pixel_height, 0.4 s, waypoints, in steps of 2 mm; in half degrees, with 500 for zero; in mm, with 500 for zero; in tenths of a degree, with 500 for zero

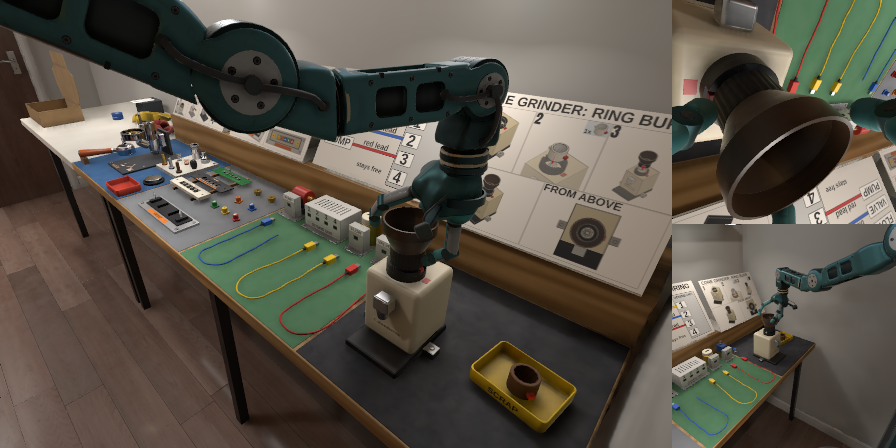R 118 317 545, -30 81 50, -41 -59 70, 100, tips 0 -58 152, 50 29 153, -51 29 153. Base. Camera 1355, 0 49 87, 100 1 0

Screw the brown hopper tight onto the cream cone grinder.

R409226519500501500489t500508500i493497500m506496500 B500500500
